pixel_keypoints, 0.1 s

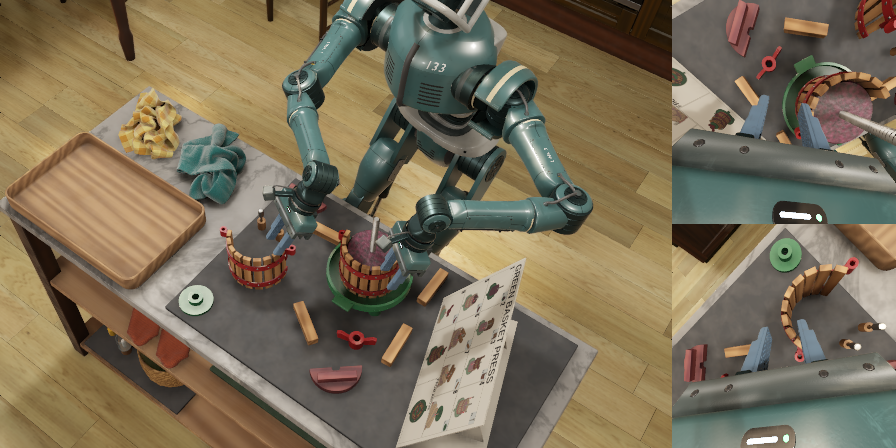R -135 41 1730, -49 67 56, -39 -74 54, 36. L 116 110 1658, -36 63 69, -24 -78 58, 40. Base. Camera 1594, 4 -60 -80

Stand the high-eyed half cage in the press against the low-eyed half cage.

R462477504442544503433516503 L576524500
